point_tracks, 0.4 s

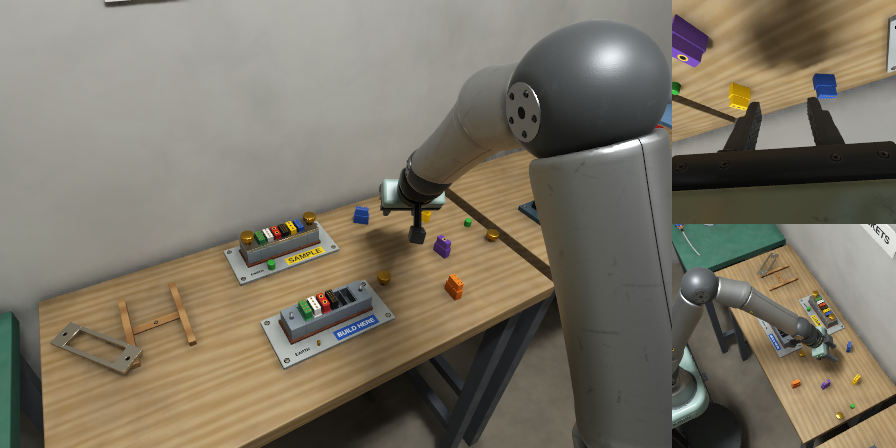R 132 -29 886, -6 24 97, -100 0 -7, 48. Camera 632, 3 -77 -64
0: (413.6, 190.1, 0.770)
1: (415.9, 208.7, 0.888)
2: (383.1, 208.7, 0.883)

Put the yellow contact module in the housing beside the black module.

0: (408.5, 177.4, 0.821)
1: (429.4, 204.2, 0.919)
2: (399.6, 194.6, 0.943)
